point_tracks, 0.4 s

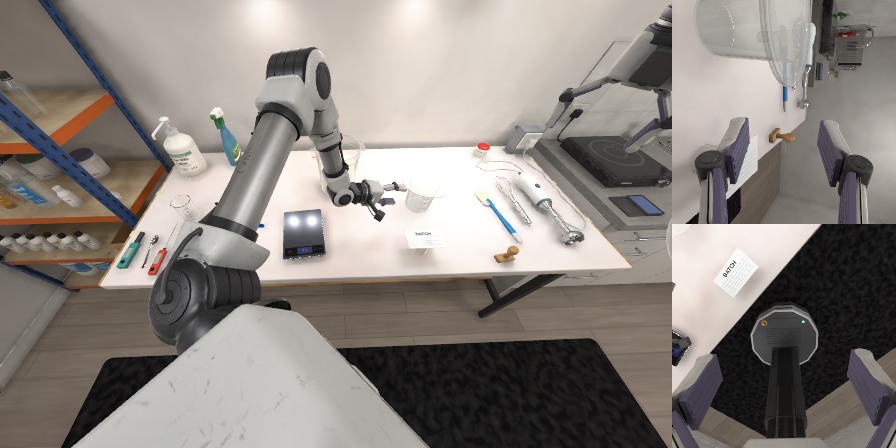R 418 -146 376, 0 62 79, 73 54 -42, 96. L 205 -99 762, 88 -2 47, 37 -58 -73, 56. Camera 737, 0 -61 -79
0: (668.9, 47.1, 0.281)
1: (545.9, 123.4, 0.400)
2: (629.6, 149.4, 0.351)
10: (366.6, 192.4, 0.706)
11: (402.2, 186.1, 0.735)
12: (389.5, 201.2, 0.790)

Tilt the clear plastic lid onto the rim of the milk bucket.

0: (669.1, 47.1, 0.281)
1: (545.9, 123.4, 0.400)
2: (629.5, 149.5, 0.351)
10: (373.9, 197.9, 0.728)
11: (408.3, 186.9, 0.748)
12: (398.5, 203.4, 0.803)
